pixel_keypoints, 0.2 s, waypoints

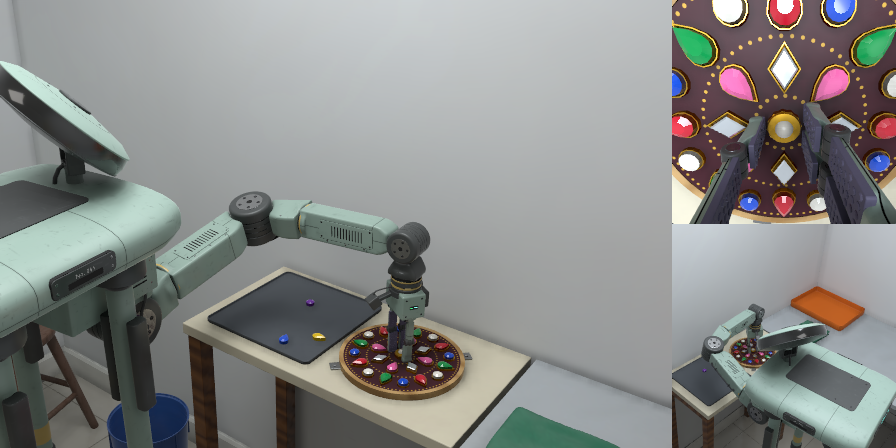R 140 262 1581, -1 92 40, -33 -38 86, 33. Base. Camera 913, 2 -91 -41

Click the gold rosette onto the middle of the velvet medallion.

R568603498571690495559666501 B500500500
